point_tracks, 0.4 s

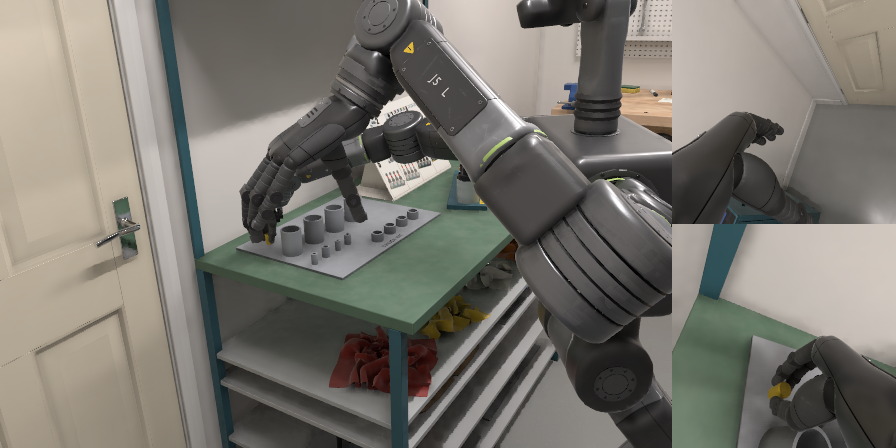R -178 33 1631, 5 93 37, -53 -29 80, 10, tips 15 33 124, 24 58 125, 5 58 125, -10 40 58, -21 40 53. L -31 -6 689, 5 93 36, 98 -12 17, 96, tips 15 12 123, 21 -106 124, 4 -106 125, -13 -107 122, -28 -104 102. Base. Camera 668, -5 -93 -37
0: (263.5, 192.7, 1.587)
1: (270.3, 237.3, 1.619)
2: (265.3, 233.9, 1.643)
3: (0.015, 0.033, 0.124)
4: (0.024, 0.058, 0.125)
5: (0.005, 0.058, 0.125)
6: (-0.010, 0.040, 0.058)
7: (-0.021, 0.040, 0.053)
10: (299.1, 110.7, 0.645)
11: (357.4, 211.6, 0.699)
12: (255.0, 224.1, 0.679)
13: (0.015, 0.012, 0.123)
14: (0.021, -0.106, 0.124)
15: (0.004, -0.106, 0.125)
16: (-0.013, -0.107, 0.122)
17: (-0.028, -0.104, 0.102)
base: (0.000, 0.000, 0.000)

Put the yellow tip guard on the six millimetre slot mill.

0: (262.8, 189.2, 1.582)
1: (268.9, 233.4, 1.619)
2: (265.5, 231.1, 1.635)
3: (0.017, 0.045, 0.120)
4: (0.022, 0.050, 0.122)
5: (0.006, 0.052, 0.122)
6: (-0.010, 0.041, 0.057)
7: (-0.021, 0.040, 0.052)
10: (299.0, 110.8, 0.645)
11: (357.3, 211.8, 0.699)
12: (254.9, 224.2, 0.679)
